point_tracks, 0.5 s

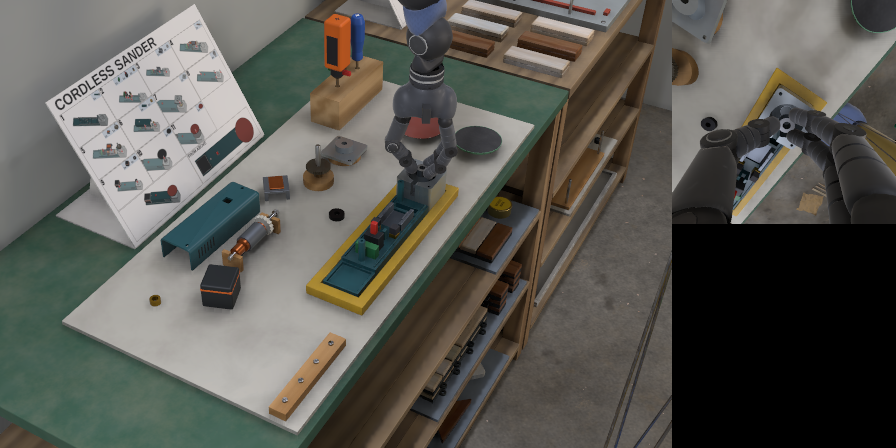R 156 -110 1808, 0 77 64, 100 1 -1, 9, tips 0 -16 176, 15 16 178, -15 15 178. Base. Camera 1158, 0 -77 -63
0: (423.3, 108.0, 1.731)
1: (411.6, 163.0, 1.808)
2: (427.5, 163.1, 1.808)
3: (0.000, -0.016, 0.176)
4: (0.015, 0.016, 0.178)
5: (-0.015, 0.015, 0.178)
base: (0.000, 0.000, 0.000)

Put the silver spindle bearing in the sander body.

0: (423.3, 107.8, 1.731)
1: (410.0, 162.8, 1.808)
2: (429.0, 163.0, 1.808)
3: (0.000, -0.020, 0.177)
4: (0.015, 0.019, 0.178)
5: (-0.015, 0.018, 0.178)
